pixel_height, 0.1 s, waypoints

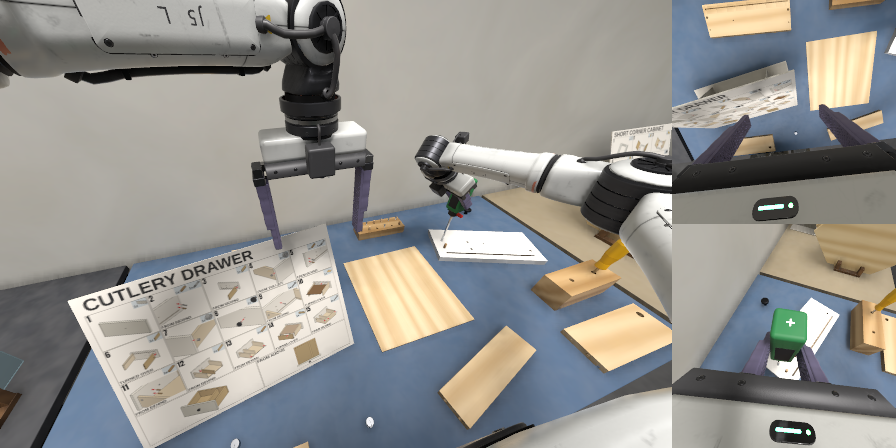R 378 377 573, 63 70 34, 47 1 -88, 42. L -29 251 286, 0 100 0, 95 0 31, 128. Base. Camera 566, 0 64 77, 100 0 0

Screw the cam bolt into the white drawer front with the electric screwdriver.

R458202178498502499490 L319230315500500500500 B500500500
